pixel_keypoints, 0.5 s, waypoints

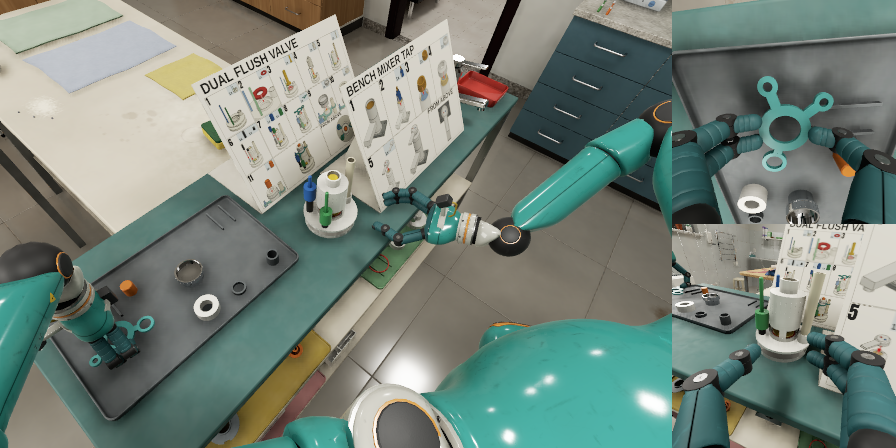R 102 -23 744, -91 -20 37, 36 -82 45, 50, tips 0 -34 146, 12 33 147, -12 33 146. L -376 195 623, -5 59 81, -66 -63 41, 45, tips 0 33 130, 12 -29 131, -12 -29 130. Base. Camera 666, 6 -59 -80

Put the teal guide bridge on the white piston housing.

R607499501543505499553460502t500500499i500500500m500500500 L344498517356545509372572522t500497499i500503499m500503499 B500500500
